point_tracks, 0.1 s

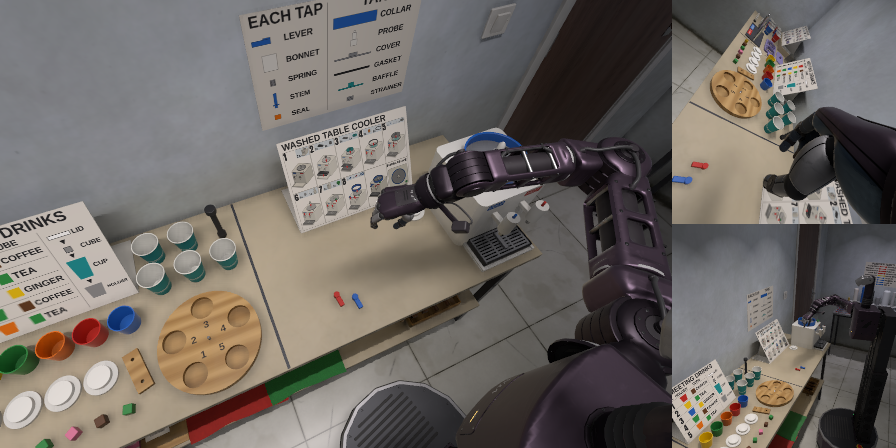R 104 3 725, -12 43 90, -99 -1 -13, 19, tips 12 17 104, 13 62 105, 5 37 63, -8 34 56, -18 33 50. Base. Camera 988, 2 -53 -85
0: (402.1, 195.3, 0.618)
1: (394.5, 224.4, 0.728)
2: (376.0, 224.2, 0.723)
3: (0.012, 0.017, 0.104)
4: (0.013, 0.062, 0.105)
5: (0.005, 0.037, 0.063)
6: (-0.008, 0.034, 0.056)
7: (-0.018, 0.033, 0.050)
base: (0.000, 0.000, 0.000)

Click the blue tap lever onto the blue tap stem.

0: (380.7, 216.3, 0.647)
1: (376.6, 241.2, 0.757)
2: (359.7, 245.5, 0.748)
6: (-0.008, 0.033, 0.056)
7: (-0.017, 0.033, 0.050)
